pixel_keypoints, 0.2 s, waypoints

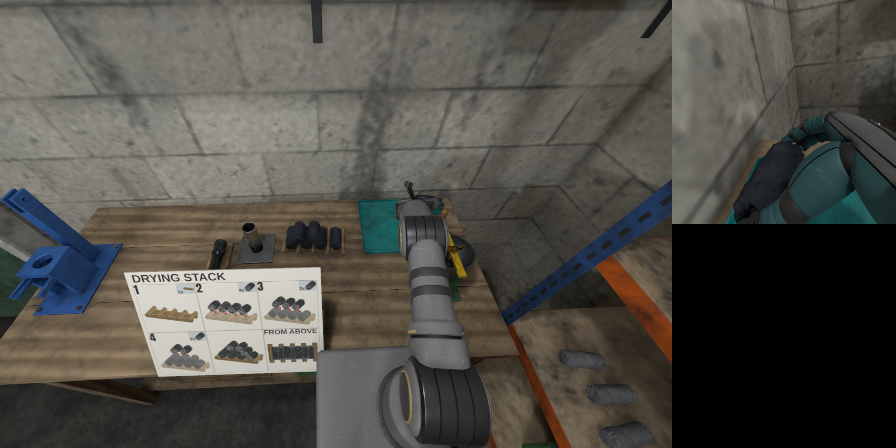R 341 -91 988, 8 -23 97, 100 6 -7, 79, tips 15 -9 102, 18 82 104, 2 82 106. Base. Head -3 50. Camera 761, 0 -64 -77

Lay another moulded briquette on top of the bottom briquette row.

R600463462573459462596456473t499510501i499484501m500492500 B500500500 E500500
